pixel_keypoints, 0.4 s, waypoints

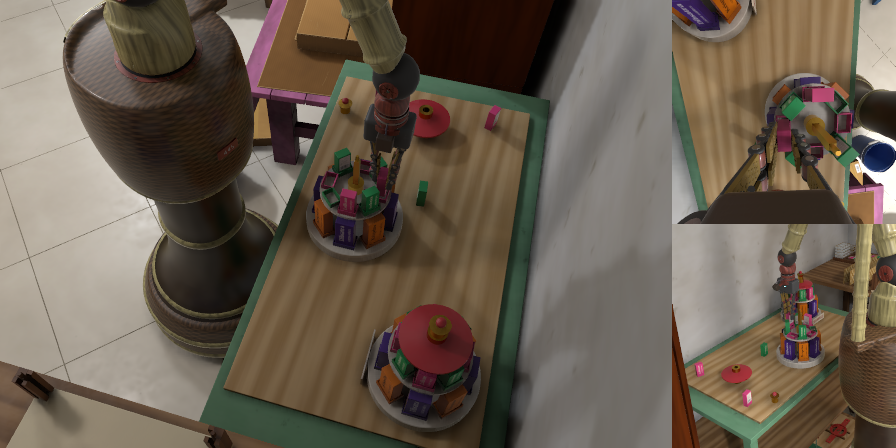R 101 -104 1278, -1 55 84, -96 -25 15, 19. Base. Camera 1986, 0 -54 -84

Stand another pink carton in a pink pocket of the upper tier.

R551374506553433506538427505 B500500500
